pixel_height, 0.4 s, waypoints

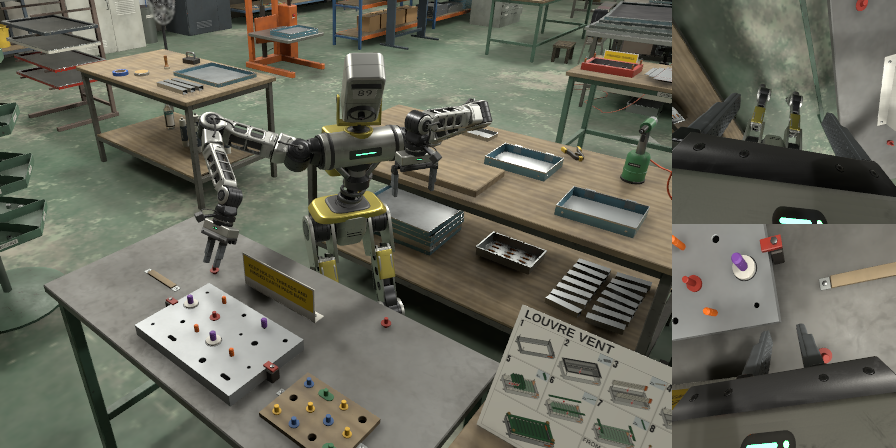R -382 954 1429, -29 88 -38, -79 0 61, 34. L 232 739 1495, 0 100 0, -94 0 -33, 110. Base. Camera 1051, 0 50 87, 100 0 0

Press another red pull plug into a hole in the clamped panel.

R212258059504506496500 L412188312 B500500500
